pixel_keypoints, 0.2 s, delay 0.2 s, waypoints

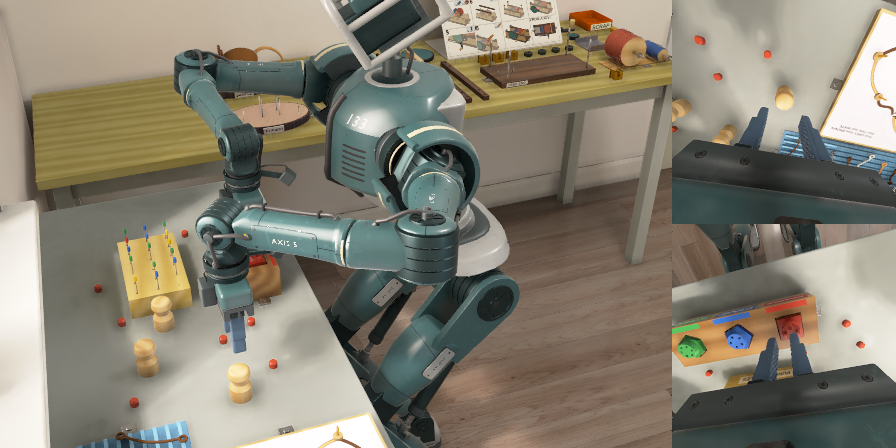R -168 30 1595, 2 85 53, 33 50 -80, 18. L -160 175 1312, 2 84 53, 34 50 -80, 44. Base. Camera 970, -2 -85 -53

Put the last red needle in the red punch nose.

R365427509370500509375516506 L392571500404681500394645500 B500500500
